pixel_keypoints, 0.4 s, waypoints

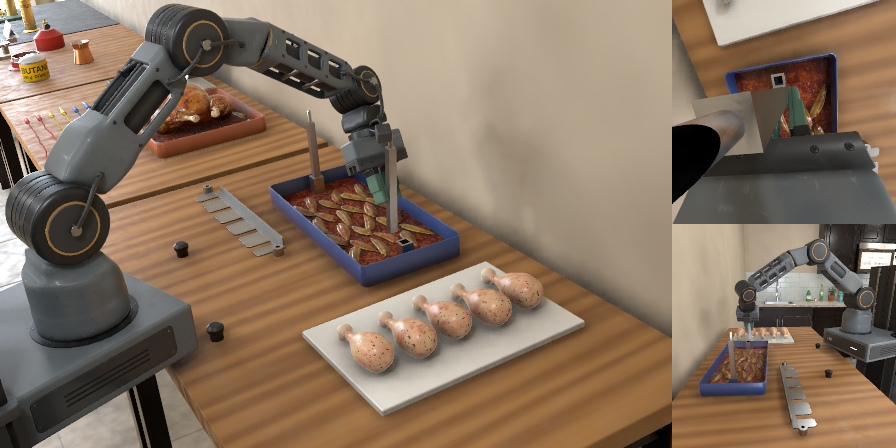R 88 -50 1459, 30 96 -1, -90 27 -35, 14. Base. Camera 734, -10 -89 -44

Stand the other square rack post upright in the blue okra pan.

R536370510564463500554468503 B500500499
